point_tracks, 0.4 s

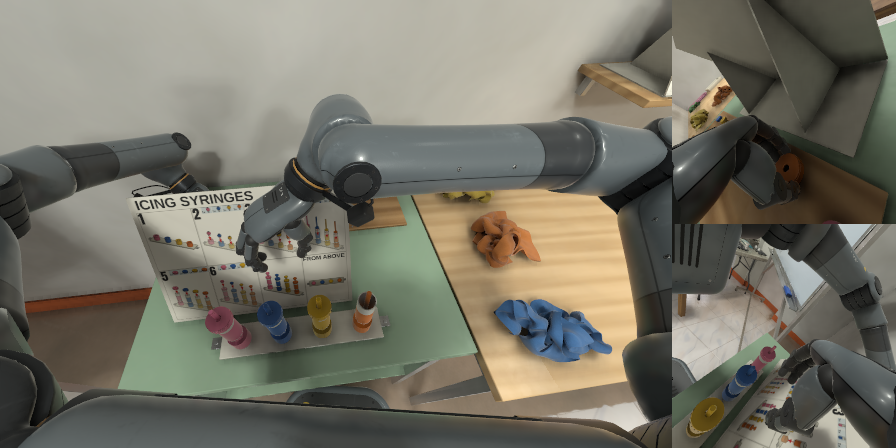R -90 52 411, 0 62 79, -96 22 -18, 48, tips 17 14 124, 26 79 125, 6 79 124, -13 40 66. L -340 14 721, 0 61 79, -92 -31 24, 37, tips 17 -20 123, 26 -74 125, 6 -73 124, -13 -40 64. Base. Camera 605, 0 -62 -79
0: (264.2, 205.7, 0.316)
1: (300.7, 249.7, 0.417)
2: (259.2, 259.8, 0.405)
3: (0.017, 0.014, 0.124)
4: (0.026, 0.079, 0.125)
5: (0.006, 0.079, 0.124)
6: (-0.013, 0.040, 0.066)
10: (199.5, 199.4, 0.626)
11: (209.5, 224.9, 0.728)
12: (225.3, 231.0, 0.714)
13: (0.017, -0.020, 0.123)
14: (0.026, -0.074, 0.125)
15: (0.006, -0.073, 0.124)
16: (-0.013, -0.040, 0.064)
base: (0.000, 0.000, 0.000)

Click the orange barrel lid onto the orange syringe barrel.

0: (343.1, 172.3, 0.354)
1: (359.9, 220.9, 0.453)
2: (323.1, 228.0, 0.443)
5: (0.006, 0.079, 0.125)
10: (195.4, 193.6, 0.609)
11: (208.6, 221.4, 0.708)
12: (220.0, 225.8, 0.699)
13: (0.019, -0.040, 0.119)
14: (0.025, -0.062, 0.123)
15: (0.006, -0.062, 0.122)
16: (-0.013, -0.040, 0.060)
